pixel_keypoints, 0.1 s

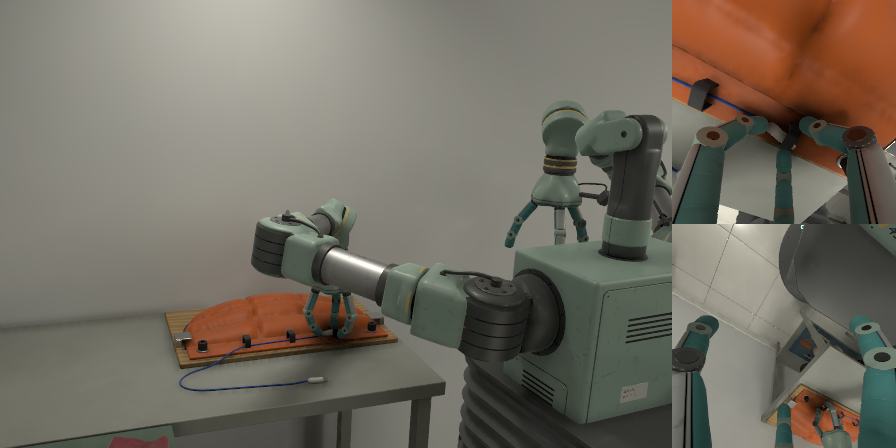R 414 49 1294, -3 97 24, -92 7 -39, 142, tips 0 -82 147, 71 41 147, -71 41 147. L -10 224 1441, -4 97 24, 17 -23 96, 39, tips 0 28 147, 24 -14 147, -24 -14 146. Base. Camera 607, 3 -97 -24

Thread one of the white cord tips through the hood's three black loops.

R718445500744531500678541500 L504573504505644506500661502t500500500i500500499m500500500 B500500500
